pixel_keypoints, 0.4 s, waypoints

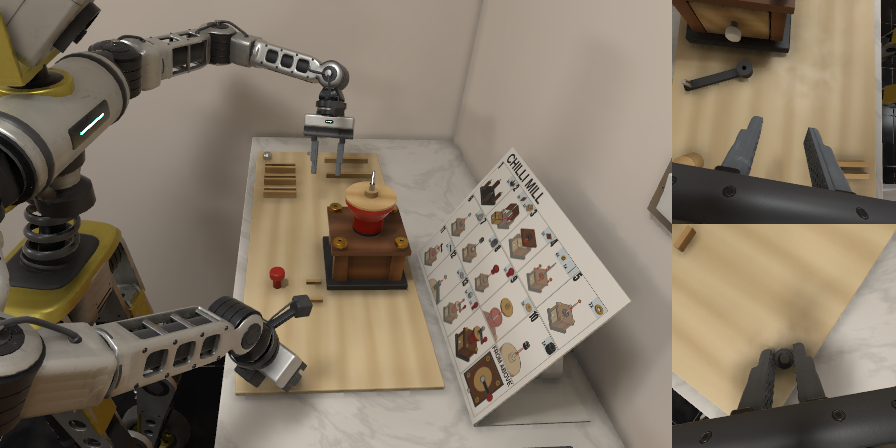R -78 237 826, 26 52 81, 76 41 -50, 20. L -23 -124 1182, -8 99 13, -100 -9 3, 44. Camera 706, 6 -81 -58

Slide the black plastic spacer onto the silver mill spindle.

R424673498448705492457716504 L493338500475416500503419500
